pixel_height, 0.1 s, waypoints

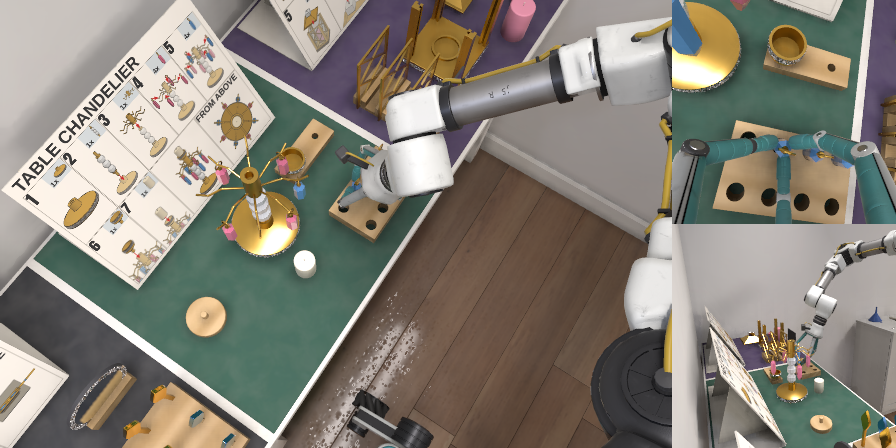R 32 1022 440, -27 91 31, 77 1 64, 13, tips 0 -13 198, 10 6 199, -12 6 198. Base. Camera 1078, -1 94 34, 100 1 0

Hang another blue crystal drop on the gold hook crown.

R351163127496510500488t500509497i488492496m512494495 B500500500
